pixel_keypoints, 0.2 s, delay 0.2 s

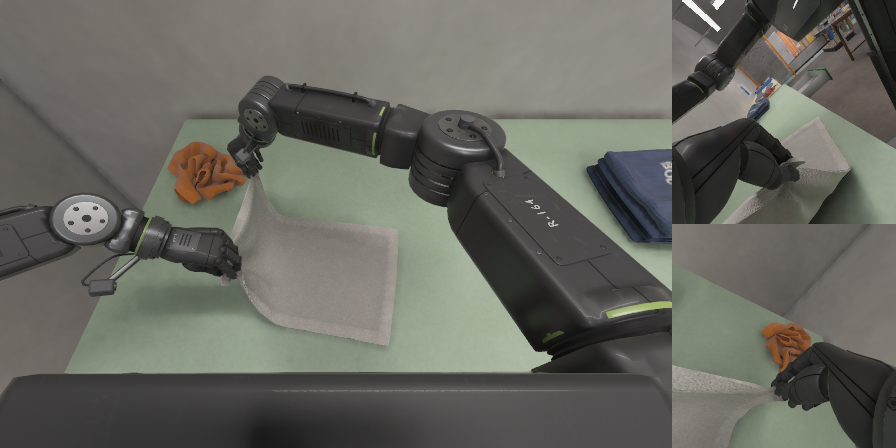R -187 -115 598, 8 57 82, -86 -37 34, 0, tips 13 42 103, 19 45 106, 2 41 105, -10 38 102, -23 40 91. L -188 85 470, 25 52 81, -97 14 21, 2, tips 14 -29 106, 18 -44 106, 4 -43 106, -11 -40 103, -23 -40 92. Base. Head 0 57. Camera 1420, 0 -54 -84

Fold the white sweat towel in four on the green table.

R395354502420424502413420502t505533478i495474486m503489493l500500500 L344523502389571500398570503t505458475i497525487m500514492r501502499l500500500 B500500500
